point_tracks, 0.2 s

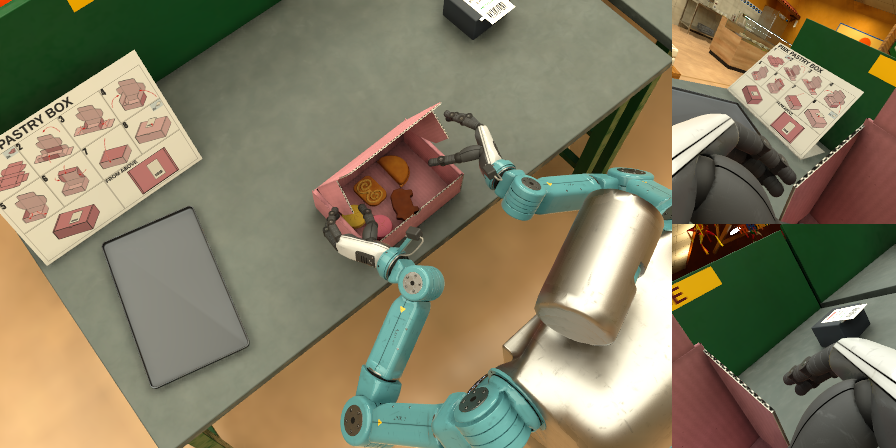R 220 -177 1564, -87 -15 46, 34 -87 36, 96, tips 15 -12 123, 21 105 124, 4 106 125. L 26 -23 1510, -14 -73 67, 98 -18 1, 38, tips 15 -20 125, 21 -73 126, 4 -73 126. Base. Camera 1527, -6 -40 -91
0: (497.5, 143.4, 1.509)
1: (433.0, 161.1, 1.543)
2: (449.1, 114.9, 1.585)
3: (0.015, -0.012, 0.123)
4: (0.021, 0.105, 0.124)
5: (0.004, 0.106, 0.125)
10: (357.6, 256.7, 1.429)
11: (362.2, 208.8, 1.510)
12: (333.8, 214.0, 1.510)
13: (0.015, -0.020, 0.125)
14: (0.021, -0.073, 0.126)
15: (0.004, -0.073, 0.126)
base: (0.000, 0.000, 0.000)

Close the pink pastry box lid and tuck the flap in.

0: (503.8, 147.5, 1.505)
1: (439.0, 165.2, 1.539)
2: (455.0, 118.8, 1.582)
4: (0.021, 0.106, 0.124)
10: (361.6, 261.7, 1.419)
11: (366.0, 213.3, 1.500)
12: (337.5, 218.5, 1.500)
14: (0.021, -0.074, 0.125)
